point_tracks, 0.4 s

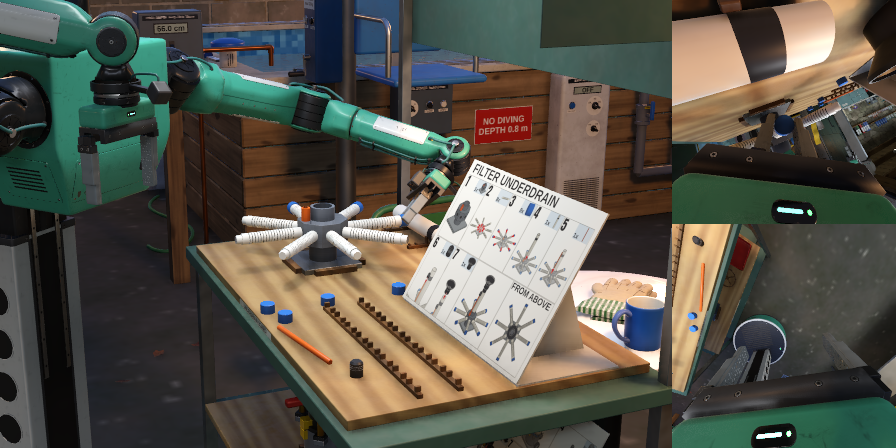R -305 -54 1415, 0 96 28, -48 25 -84, 110. L 151 -9 2185, -58 70 -41, 31 -27 -91, 27. Base. Camera 698, -1 -96 -28
0: (116.2, 101.9, 1.381)
1: (150.6, 175.8, 1.470)
2: (90.6, 195.6, 1.360)
10: (433.1, 181.7, 2.234)
11: (407.6, 215.9, 2.163)
12: (399.6, 221.7, 2.206)
base: (0.000, 0.000, 0.000)

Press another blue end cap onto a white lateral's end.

0: (115.7, 102.0, 1.381)
1: (150.2, 176.0, 1.469)
2: (90.1, 195.7, 1.360)
10: (436.4, 181.9, 2.235)
11: (408.2, 217.3, 2.176)
12: (404.7, 219.8, 2.195)
base: (-0.001, -0.001, -0.001)
